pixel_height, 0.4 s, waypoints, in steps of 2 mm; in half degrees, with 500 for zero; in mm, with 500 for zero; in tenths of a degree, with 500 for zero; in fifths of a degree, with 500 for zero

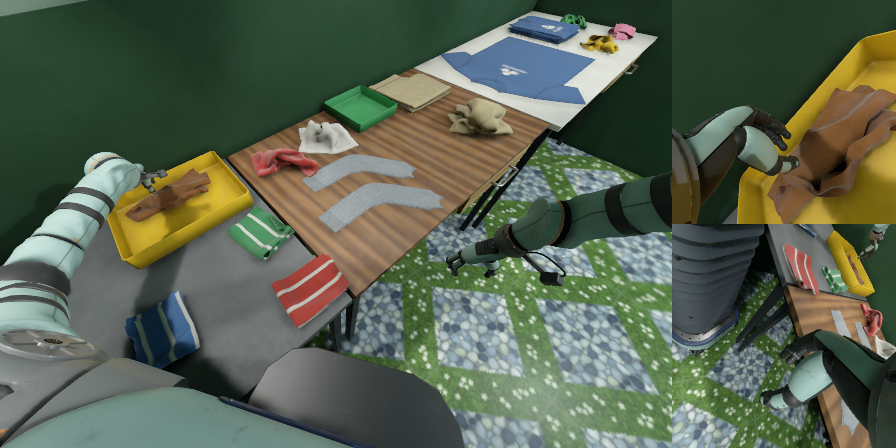R 297 528 236, 23 97 -6, -94 24 25, 53, tips 13 7 104, 18 72 106, 3 72 105. L -565 520 520, -10 98 15, 56 18 -81, 21, tips 9 -24 105, 18 -62 106, 4 -52 105. Base. Head 14 49. Camera 1382, -2 81 58, 100 2 0

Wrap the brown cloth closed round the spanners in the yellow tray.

R470271427500500500501t500500500i500501500m500500500 L169184434500496499499t500500500i500500500m500500500 B500500500 E499500
